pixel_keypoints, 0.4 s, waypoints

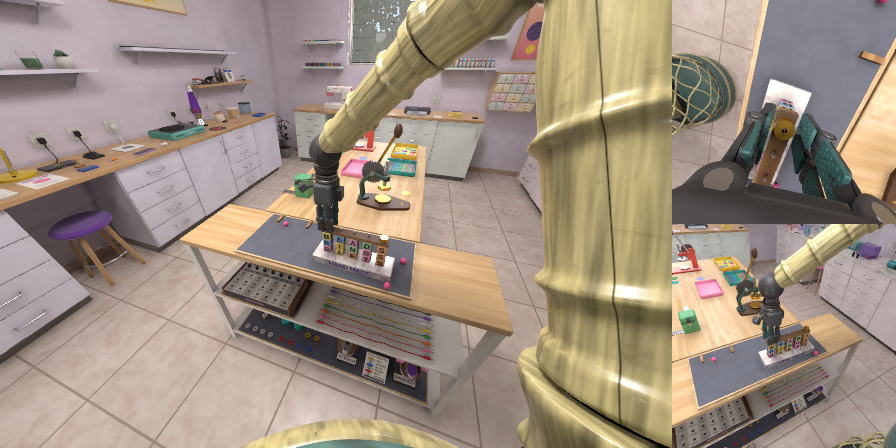R -26 -5 723, 1 81 58, 33 -55 77, 33. Base. Head -12 36. Camera 578, 0 -81 -59

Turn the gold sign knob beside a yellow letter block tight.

R490446500493503500489490501
